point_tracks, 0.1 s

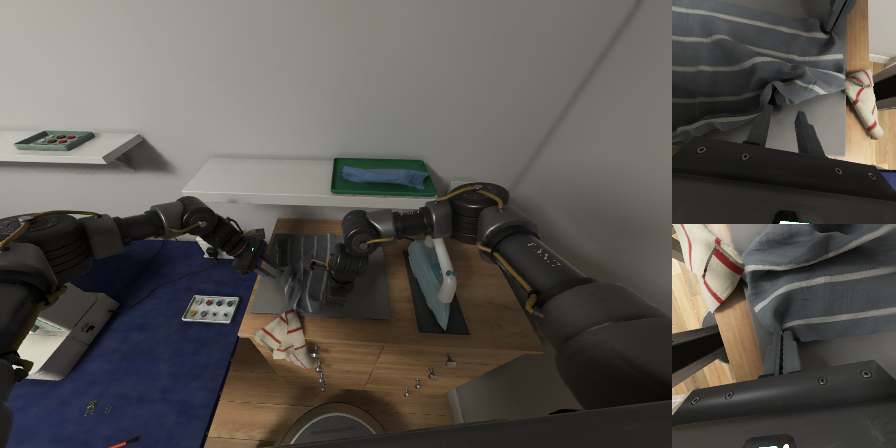R -25 224 668, -27 68 69, 2 -71 71, 2. L -200 152 713, 58 63 51, -15 70 -70, 33. Base. Head -5 45. Camera 1524, 0 -71 -71
0: (337.8, 277.7, 0.586)
1: (326.3, 301.7, 0.660)
2: (326.7, 294.8, 0.676)
10: (242.3, 249.0, 0.651)
11: (269.2, 277.9, 0.694)
12: (275.0, 263.7, 0.731)
base: (0.000, 0.000, 0.000)
head: (-0.087, 0.787)

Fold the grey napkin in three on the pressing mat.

0: (337.8, 277.8, 0.586)
1: (326.4, 301.8, 0.660)
2: (326.8, 294.6, 0.676)
10: (242.7, 249.4, 0.650)
11: (269.7, 278.2, 0.694)
12: (275.3, 264.0, 0.730)
